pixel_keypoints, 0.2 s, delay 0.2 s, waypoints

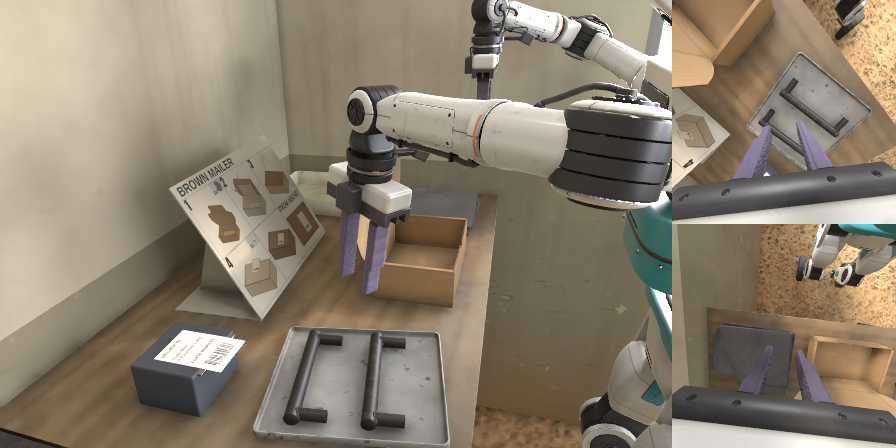R 347 -233 1167, 5 92 39, -35 38 -85, 40. L 34 80 757, -7 89 46, 61 40 -68, 44. Base. Camera 537, -5 -92 -39

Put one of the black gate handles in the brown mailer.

R647275500645349500642357500 L498534490506647504468624472 B500500500
